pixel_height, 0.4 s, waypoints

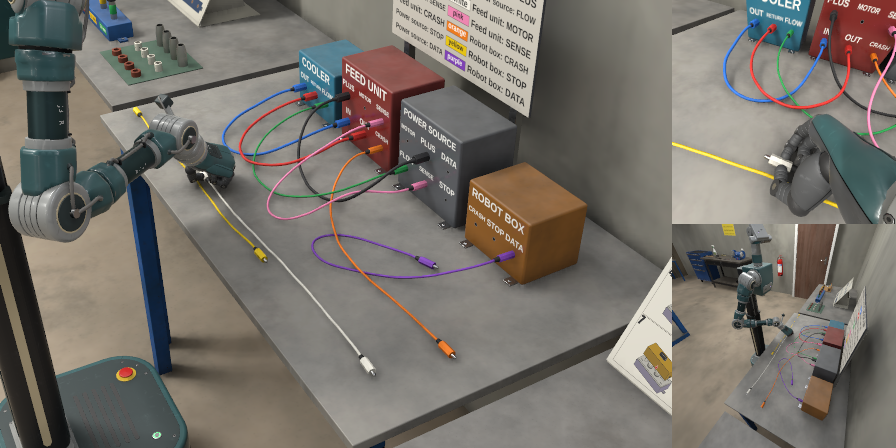R -270 990 1603, -27 90 34, 87 8 48, 1, tips 19 33 107, 19 54 109, 6 44 69, -10 40 61, -21 39 55. Base. Camera 989, 0 57 82, 100 0 0

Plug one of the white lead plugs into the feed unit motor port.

R207176007500501500499t502523485i506476480m500500496r500500496l500501498 B500500500
